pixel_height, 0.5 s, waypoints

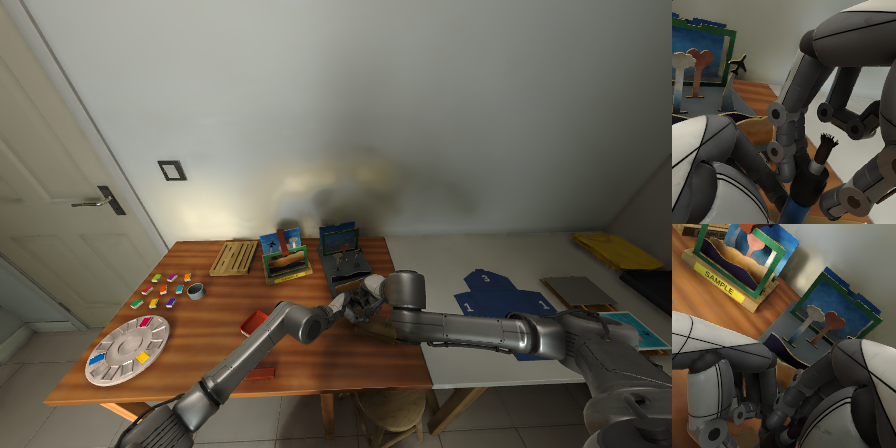R 101 606 406, 0 100 -1, -34 0 94, 20, tips 16 32 134, 26 69 135, 7 68 135, -11 43 72. L 95 653 408, 78 62 -5, -6 0 -100, 3, tips 16 -37 133, 17 -64 135, 7 -48 67, -11 -47 60. Base. Camera 726, 0 59 81, 100 0 0

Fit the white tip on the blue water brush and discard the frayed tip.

R368305119501457500481t501510498i499494499m500494498r500500498 L365314072500500500497t501462480i508541475m500500500r500500500 B500500500
